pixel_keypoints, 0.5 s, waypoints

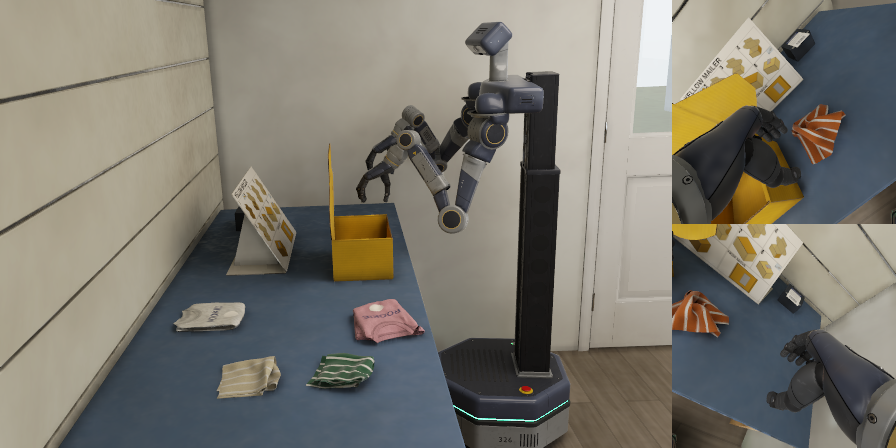R 178 -206 2503, -1 96 29, -100 0 -1, 60, tips 15 9 124, 21 84 125, 4 84 125, -13 85 122, -28 86 110. L 135 -90 2247, 1 96 29, 98 5 -20, 58, tips 15 -10 125, 21 -84 125, 4 -84 125, -13 -84 121, -28 -86 109. Base. Camera 728, -4 -96 -29

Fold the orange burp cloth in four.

R546373500557419500533419500t500500500i500500500m500500500r500500500l500499500 L525458516535507518516508512t500498500i500503500m500503500r500502500l500502500 B500500500
